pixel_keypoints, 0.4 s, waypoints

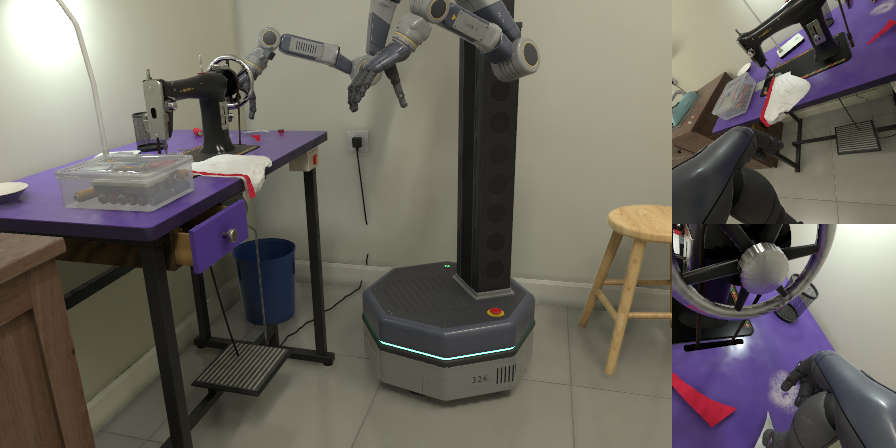R -281 -316 1768, 8 96 29, -94 17 -31, 32, tips 15 14 125, 15 78 126, 6 44 75, -10 40 66, -21 39 60. L 97 -273 1374, 4 95 31, 98 -9 15, 96, tips 15 12 123, 21 -106 124, 4 -106 125, -13 -107 122, -28 -104 102. Base. Camera 1067, -5 -95 -32

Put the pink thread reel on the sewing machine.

R355277528369337528350340524t500500500i500500500m500501500r500500500l500500500 L527250533552328529502329536 B500500500
